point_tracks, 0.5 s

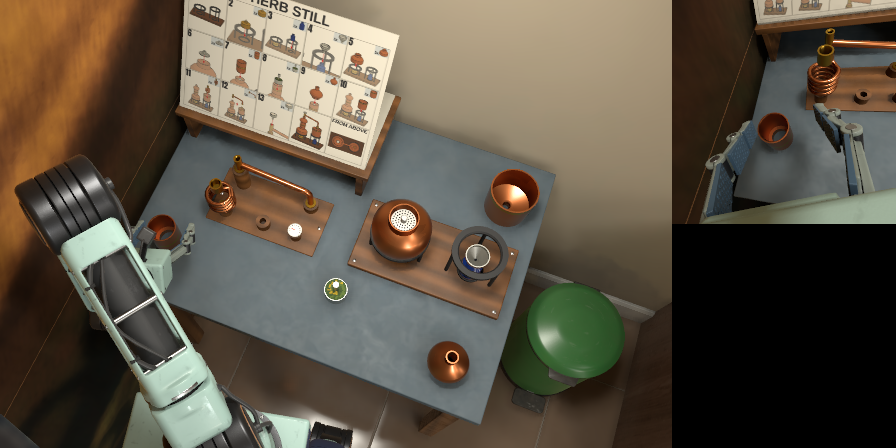R -333 14 1364, 6 -44 89, 100 6 -4, 85. Base. Camera 1416, 0 -36 -93
0: (145.5, 260.4, 1.257)
1: (137.4, 228.6, 1.366)
2: (190.5, 231.6, 1.362)
base: (0.000, 0.000, 0.000)

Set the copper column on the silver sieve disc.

0: (141.9, 262.2, 1.286)
1: (129.9, 232.6, 1.394)
2: (182.5, 231.7, 1.394)
